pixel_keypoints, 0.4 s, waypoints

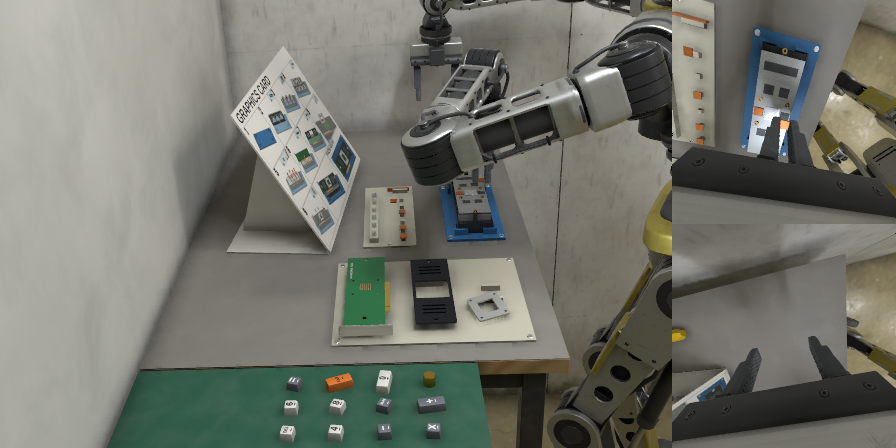R 224 -290 1833, 6 89 46, 100 -4 -7, 67. L 271 -91 1533, 7 89 46, 100 -4 -7, 12. Base. Camera 722, -7 -89 -46

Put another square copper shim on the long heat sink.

R598226500579306500618304500 L644351506649440506638441506 B500500500
